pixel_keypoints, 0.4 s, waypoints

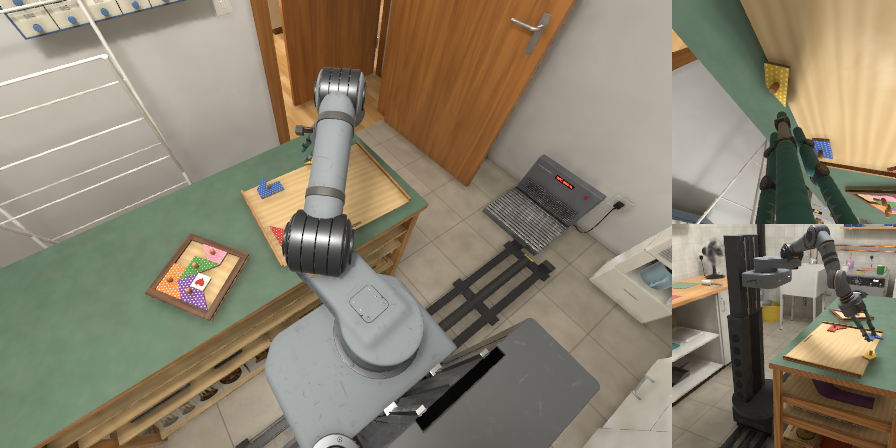R -100 -250 1056, -44 18 88, 66 72 19, 29. Base. Camera 840, 0 -54 -84

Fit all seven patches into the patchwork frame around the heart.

R493367528477377530484393528 B500500500
